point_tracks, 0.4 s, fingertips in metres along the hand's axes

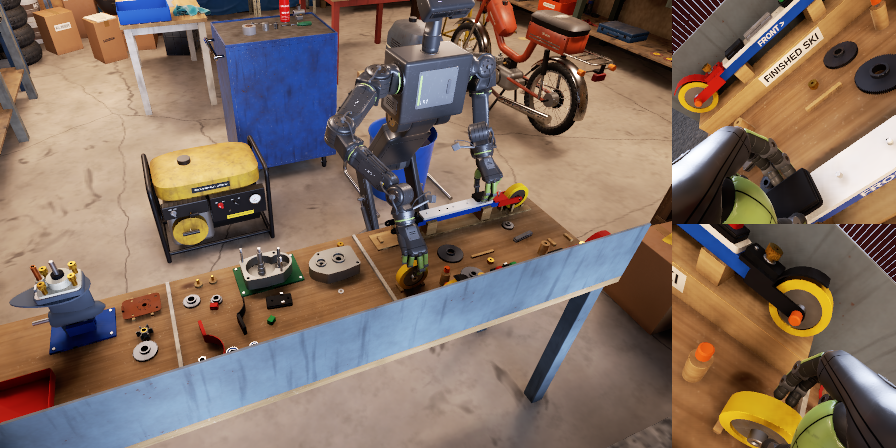R 236 124 1422, -1 77 64, 37 60 -71, 39, tips 15 20 124, 24 73 125, 6 74 125, -10 40 66, -21 39 59. L 524 -107 1686, 0 77 64, -37 -59 71, 33, tips 15 -22 124, 24 -70 125, 6 -70 125, -10 -43 56, -22 -41 51. Base. Camera 1089, 1 -77 -64
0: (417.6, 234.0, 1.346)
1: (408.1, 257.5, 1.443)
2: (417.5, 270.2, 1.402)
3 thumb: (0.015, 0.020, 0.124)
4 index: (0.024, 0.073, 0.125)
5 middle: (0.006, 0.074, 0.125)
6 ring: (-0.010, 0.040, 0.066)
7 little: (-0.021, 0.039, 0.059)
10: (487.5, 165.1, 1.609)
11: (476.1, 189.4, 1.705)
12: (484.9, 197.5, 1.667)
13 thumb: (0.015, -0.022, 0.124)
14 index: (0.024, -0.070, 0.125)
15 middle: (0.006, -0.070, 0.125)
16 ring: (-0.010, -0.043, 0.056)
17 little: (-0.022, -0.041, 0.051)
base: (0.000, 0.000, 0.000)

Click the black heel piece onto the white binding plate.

0: (417.3, 234.6, 1.348)
1: (408.2, 258.6, 1.443)
2: (416.8, 270.2, 1.405)
3 thumb: (0.015, 0.025, 0.124)
4 index: (0.024, 0.069, 0.125)
5 middle: (0.006, 0.069, 0.125)
6 ring: (-0.010, 0.040, 0.065)
10: (487.5, 165.1, 1.609)
11: (477.3, 190.5, 1.700)
12: (483.7, 196.4, 1.672)
13 thumb: (0.017, -0.042, 0.119)
14 index: (0.023, -0.060, 0.123)
15 middle: (0.005, -0.060, 0.122)
17 little: (-0.021, -0.041, 0.051)
